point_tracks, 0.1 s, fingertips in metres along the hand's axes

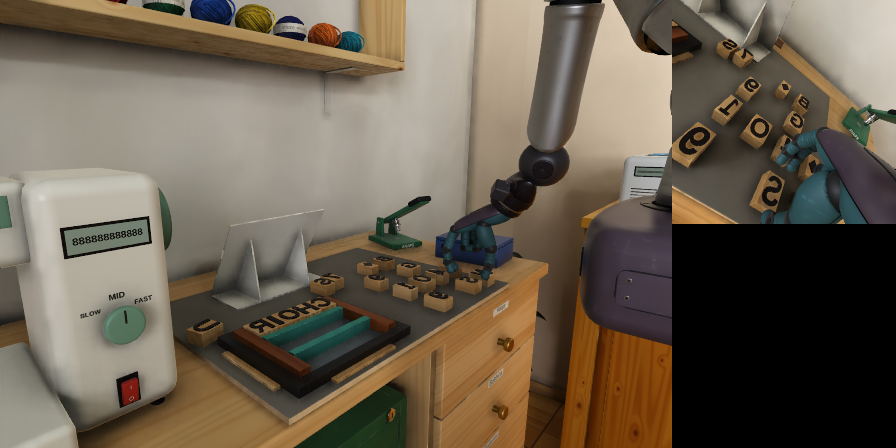R 257 87 796, 1 98 20, -71 -14 69, 52, tips 15 13 125, 24 80 125, 6 80 125, -10 40 66, -21 39 60. Base. Camera 1062, -1 -98 -20
0: (471.3, 207.0, 0.771)
1: (485.4, 272.1, 0.771)
2: (450.8, 264.2, 0.821)
3 thumb: (0.015, 0.013, 0.125)
4 index: (0.024, 0.080, 0.125)
5 middle: (0.006, 0.080, 0.125)
6 ring: (-0.010, 0.040, 0.066)
7 little: (-0.021, 0.039, 0.060)
base: (0.000, 0.000, 0.000)

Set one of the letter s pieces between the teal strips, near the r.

0: (472.0, 207.8, 0.772)
1: (486.0, 272.8, 0.772)
2: (451.5, 264.8, 0.822)
7 little: (-0.021, 0.039, 0.059)
